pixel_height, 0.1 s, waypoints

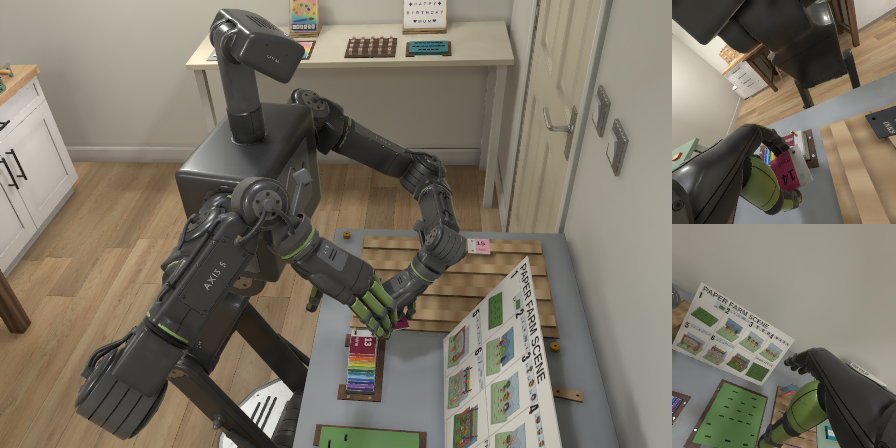R -27 649 600, 0 100 0, 96 0 -30, 96, tips 15 -12 123, 21 106 124, 4 106 125, -13 107 122, -28 104 102. L 51 976 880, 0 100 0, 98 0 21, 55, tips 14 -12 125, 24 -81 126, 6 -82 125, -10 -41 59, -21 -40 54. Base. Camera 1069, -5 63 78, 100 7 0

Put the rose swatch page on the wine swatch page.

R349311420500500500500 L362334080501534501486t500495500i499503500m500501500r500500500l501500500 B500500500
